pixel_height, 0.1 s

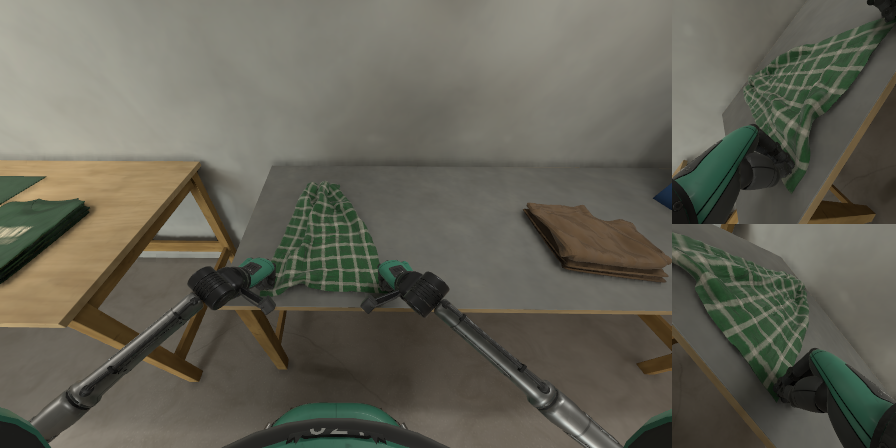R 138 562 311, 8 99 9, -24 -7 97, 0, tips 15 51 123, 23 53 126, 5 46 125, -13 47 122, -28 49 109. L -190 562 317, -8 99 9, -37 5 -93, 0, tips 15 -49 123, 22 -53 126, 6 -48 125, -12 -47 122, -28 -49 110. Base. Head 0 42. Camera 578, 0 71 71, 100 0 0

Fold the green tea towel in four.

R385288013499500500500t505535479i496474488m500490493r500500500 L267286013499500500500t505466479i497523488m499510494r500500500l500500500 B481500499 E499500
